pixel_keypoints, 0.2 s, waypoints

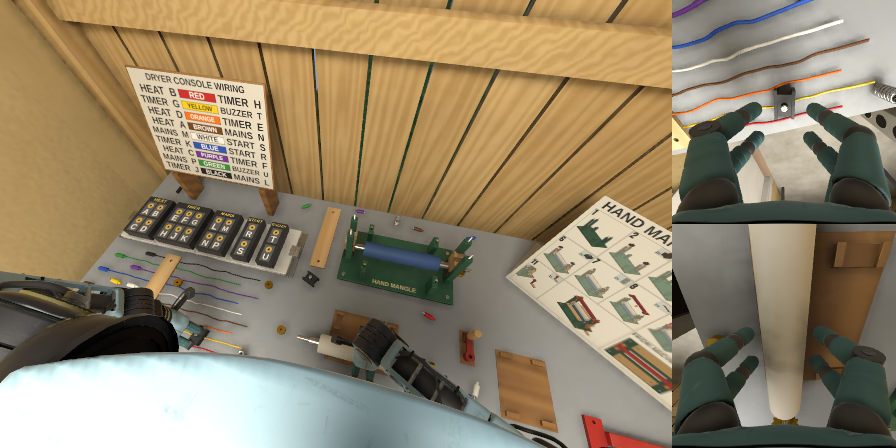R 78 357 691, 0 55 84, 24 -81 53, 61, tips 18 -38 131, 19 38 131, -19 38 131, -19 -38 131. L -406 293 692, 0 55 84, 87 41 -27, 46, tips 18 31 131, 19 -31 131, -19 -31 131, -19 31 131. Base. Camera 1617, 0 -55 -84

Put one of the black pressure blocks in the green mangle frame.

R532684512525715513529672507t500502500i500498500m500498500r500502500 L327643500360666502345649498t500500500i500500500m500501500r500500500 B500500500
